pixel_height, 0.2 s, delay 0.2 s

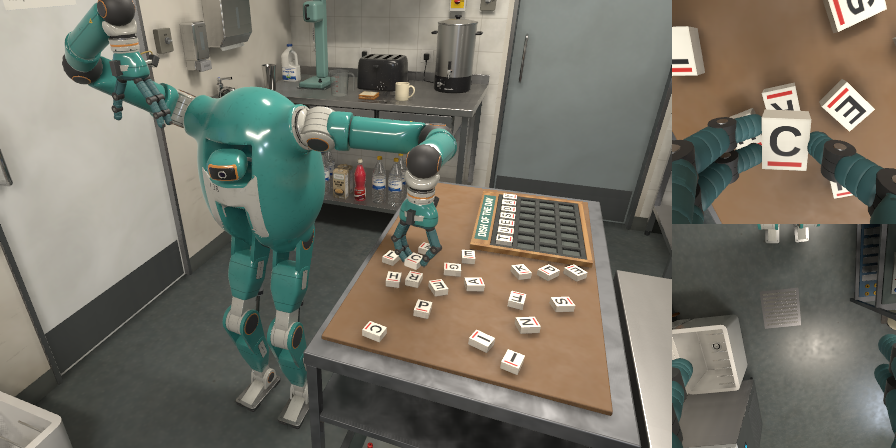R -467 292 1109, 0 100 0, 90 0 -43, 126, tips 0 -75 146, 12 74 147, -12 74 147. L 170 591 944, -2 100 -1, 77 1 -64, 28, tips 0 24 145, 12 -21 146, -12 -21 146. Base. Camera 679, -1 47 88, 100 2 0

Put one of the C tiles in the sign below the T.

R140116387500500500500 L454244090501427499485t500493498i500506498m500505499 B500500500
